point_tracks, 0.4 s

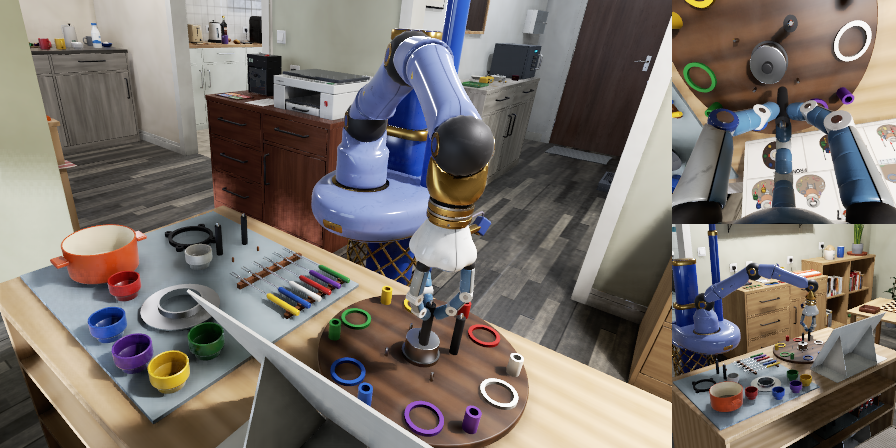R 143 127 643, -5 89 45, 16 45 -88, 10, tips 0 -14 146, 10 6 146, -11 6 145. Base. Camera 531, 6 -90 -44
0: (443.5, 237.4, 0.589)
1: (426.7, 301.2, 0.656)
2: (433.7, 313.5, 0.630)
3: (0.000, -0.014, 0.146)
4: (0.010, 0.006, 0.146)
5: (-0.011, 0.006, 0.145)
base: (0.000, 0.000, 0.000)

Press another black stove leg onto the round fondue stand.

0: (453.9, 265.3, 0.587)
1: (437.6, 329.3, 0.648)
2: (442.6, 338.2, 0.631)
3: (0.000, -0.005, 0.141)
4: (-0.001, -0.001, 0.139)
5: (0.000, -0.001, 0.139)
